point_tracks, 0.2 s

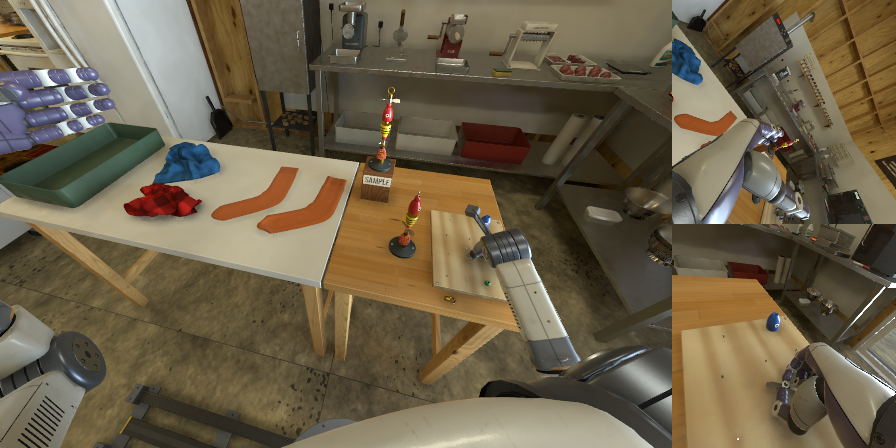R 400 86 716, -16 43 89, 89 -33 32, 2, tips 18 33 106, 18 58 107, 6 44 72, -9 40 64, -21 39 58. L -293 -146 258, 97 -22 11, 22 56 -80, 96, tips 15 12 123, 21 -106 124, 4 -106 125, -13 -107 122, -28 -104 102. Camera 1387, 0 -69 -73
0: (504.2, 236.9, 0.609)
1: (469.6, 253.8, 0.712)
2: (475.0, 251.0, 0.719)
3: (0.018, 0.033, 0.106)
4: (0.018, 0.058, 0.107)
5: (0.006, 0.044, 0.072)
6: (-0.009, 0.040, 0.064)
7: (-0.021, 0.039, 0.058)
10: (-75.2, 103.3, 0.245)
11: (9.5, 91.4, 0.211)
12: (88.7, 79.2, 0.304)
13: (0.015, 0.012, 0.123)
14: (0.021, -0.106, 0.124)
15: (0.004, -0.106, 0.125)
16: (-0.013, -0.107, 0.122)
17: (-0.028, -0.104, 0.102)

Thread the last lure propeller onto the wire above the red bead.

0: (504.1, 237.0, 0.609)
1: (469.7, 253.8, 0.713)
2: (474.7, 251.2, 0.719)
3: (0.018, 0.035, 0.105)
4: (0.019, 0.055, 0.106)
5: (0.006, 0.044, 0.069)
6: (-0.009, 0.040, 0.061)
7: (-0.020, 0.039, 0.056)
10: (-75.0, 103.1, 0.245)
11: (9.9, 91.2, 0.211)
12: (88.9, 79.1, 0.304)
